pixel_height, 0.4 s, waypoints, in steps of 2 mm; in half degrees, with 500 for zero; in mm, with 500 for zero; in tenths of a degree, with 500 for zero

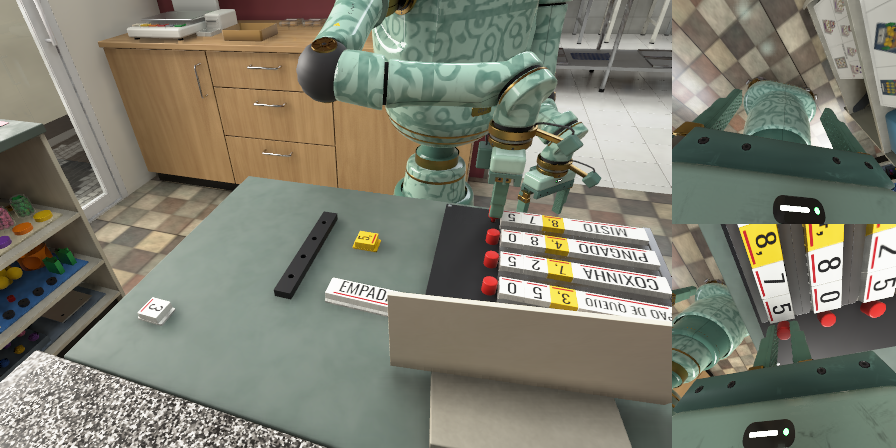R 259 406 594, 1 100 -1, -33 -1 -94, 18. L 454 579 802, 0 100 0, -91 0 -42, 110. Base. Camera 1312, -3 58 81, 100 6 0

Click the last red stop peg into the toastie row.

R495208450500501500482 L538214367 B500500500
